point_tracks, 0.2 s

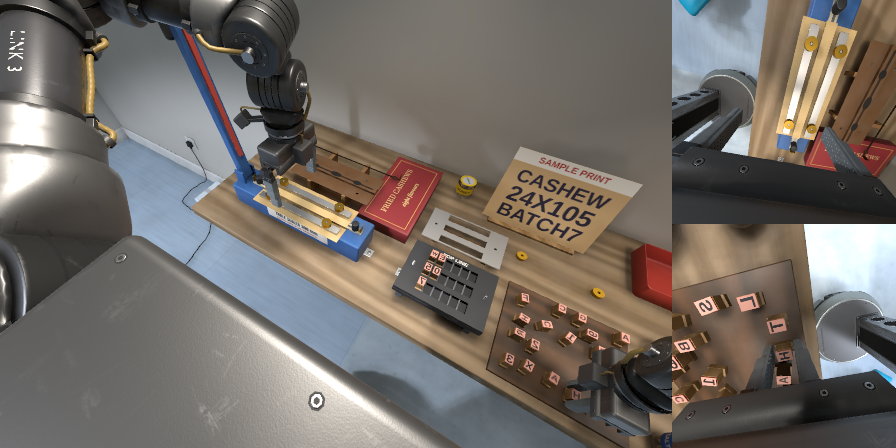R 444 318 510, 0 61 79, -52 68 -52, 27. L -88 -87 584, 0 60 80, 53 -67 51, 110. Base. Camera 622, 0 -60 -80
0: (630.1, 386.0, 0.414)
1: (575.7, 382.6, 0.522)
2: (574.0, 408.0, 0.498)
10: (285.5, 133.1, 0.489)
11: (311.2, 164.7, 0.618)
12: (273.7, 201.4, 0.551)
base: (0.000, 0.000, 0.000)

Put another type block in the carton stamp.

0: (630.2, 386.7, 0.414)
1: (575.1, 389.5, 0.515)
2: (574.2, 400.4, 0.505)
10: (285.7, 133.1, 0.489)
11: (311.4, 164.6, 0.618)
12: (273.9, 201.4, 0.551)
